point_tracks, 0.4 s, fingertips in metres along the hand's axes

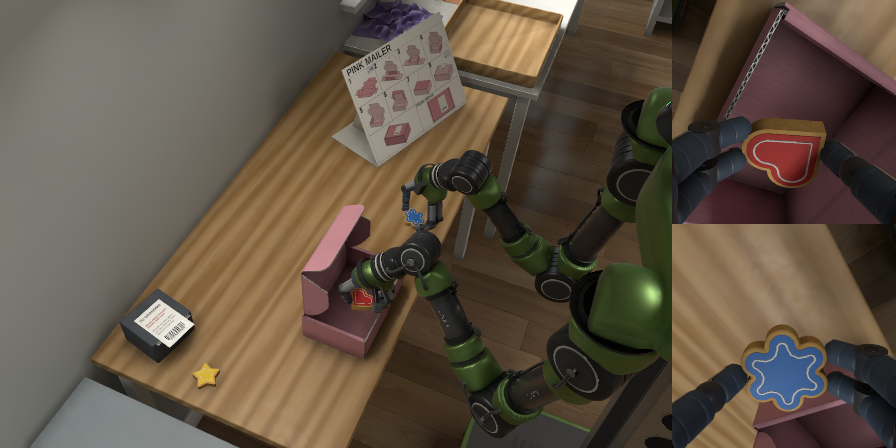R 192 -19 1679, -26 64 73, 57 71 -42, 50, tips 0 -33 145, 12 34 147, -12 34 147. L 62 170 1532, -15 53 83, -99 -9 -12, 45, tips 0 32 146, 12 -29 146, -12 -32 147. Base. Camera 2156, 0 -67 -75
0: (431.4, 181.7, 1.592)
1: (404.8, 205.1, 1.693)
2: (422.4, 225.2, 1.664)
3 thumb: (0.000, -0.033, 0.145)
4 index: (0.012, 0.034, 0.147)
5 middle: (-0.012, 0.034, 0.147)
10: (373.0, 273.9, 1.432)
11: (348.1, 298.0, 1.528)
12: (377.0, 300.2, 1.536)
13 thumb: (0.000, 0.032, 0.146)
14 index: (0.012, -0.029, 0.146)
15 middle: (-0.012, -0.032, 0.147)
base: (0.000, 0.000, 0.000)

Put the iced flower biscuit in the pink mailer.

0: (431.9, 181.5, 1.592)
1: (407.1, 207.0, 1.690)
2: (421.0, 222.8, 1.667)
3 thumb: (0.000, -0.027, 0.144)
4 index: (0.012, 0.029, 0.146)
5 middle: (-0.012, 0.028, 0.146)
10: (375.1, 241.7, 1.502)
11: (359.1, 263.8, 1.608)
12: (380.5, 266.3, 1.607)
13 thumb: (0.000, 0.026, 0.145)
14 index: (0.012, -0.024, 0.145)
15 middle: (-0.012, -0.027, 0.146)
